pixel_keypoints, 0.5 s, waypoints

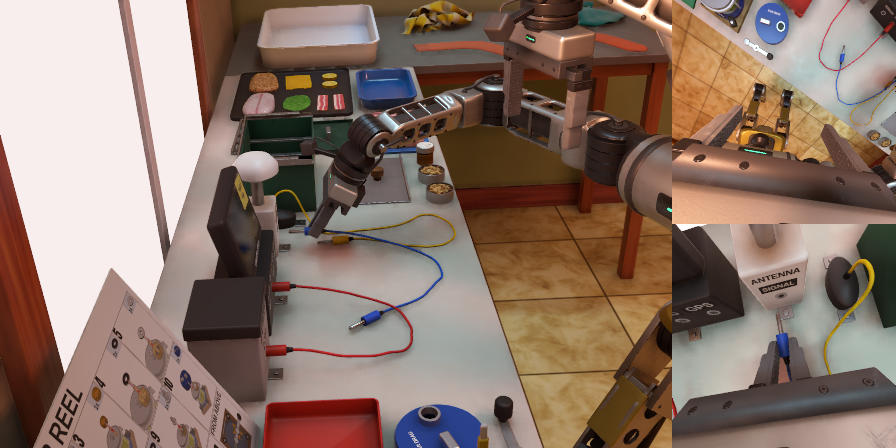R -38 7 1475, -47 77 43, -1 -49 87, 15. L 251 -126 969, 4 87 49, -39 -43 81, 110. Base. Camera 769, -4 -87 -49

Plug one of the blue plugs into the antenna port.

R505423504475504509475496500 L711201500 B501500500
